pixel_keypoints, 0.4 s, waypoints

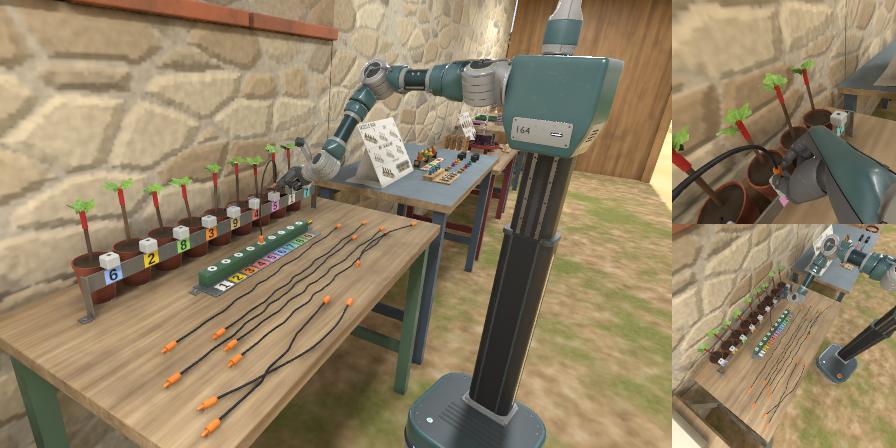R -202 -129 1393, -82 54 21, -1 -37 93, 0, tips 16 36 124, 16 56 125, 7 45 63, -10 43 56, -22 42 51. Base. Camera 558, 6 -93 -37

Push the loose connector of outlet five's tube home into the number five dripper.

R468414501440445501441442501t503529487i505474487m500500501r500499501l501500500 B500500500
